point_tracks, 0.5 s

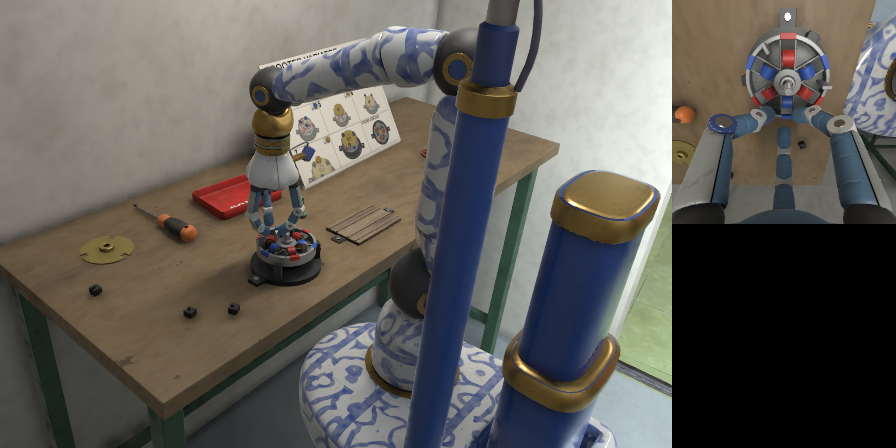R -116 2 1110, -6 86 51, 33 50 -80, 21, tips 0 -21 146, 16 10 147, -14 8 145. Base. Camera 667, 6 -86 -50
0: (271.2, 163.8, 1.049)
1: (268.1, 218.7, 1.126)
2: (273.7, 229.9, 1.094)
3: (0.000, -0.021, 0.146)
4: (0.016, 0.010, 0.147)
5: (-0.014, 0.008, 0.145)
base: (0.000, 0.000, 0.000)

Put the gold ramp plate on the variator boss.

0: (264.9, 148.3, 1.036)
1: (262.1, 204.6, 1.115)
2: (268.0, 216.3, 1.080)
4: (0.017, 0.010, 0.147)
5: (-0.016, 0.009, 0.147)
